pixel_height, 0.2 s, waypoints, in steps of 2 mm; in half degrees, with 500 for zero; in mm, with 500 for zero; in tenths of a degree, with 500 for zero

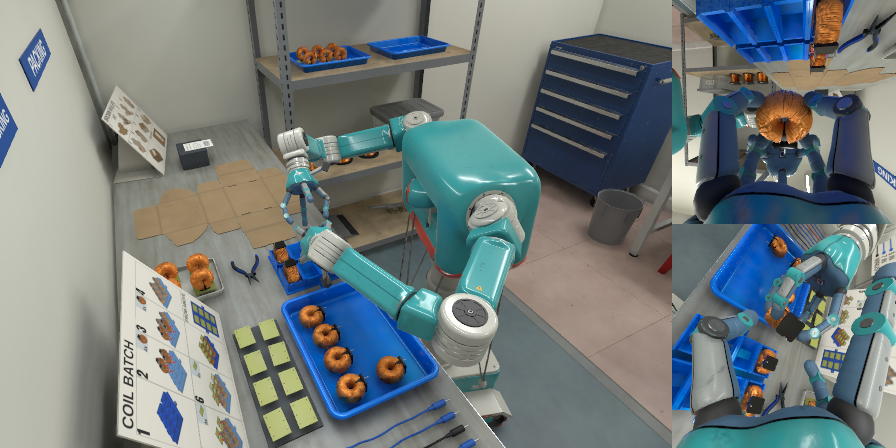R -85 598 869, 19 62 -76, -97 0 -25, 76, tips 0 -44 123, 96 0 108, 0 45 123, -96 0 108. L -72 633 817, -22 50 83, -58 62 -53, 56, tips 0 36 123, 36 0 123, 0 -33 123, -33 0 123. Base. Camera 1604, -1 58 81, 100 2 0

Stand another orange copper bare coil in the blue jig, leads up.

R308222498499498500501t500500500i500500500m500500500r500500500 L312239486500500500485t500481494i472498490m498525491r525498491 B500500500
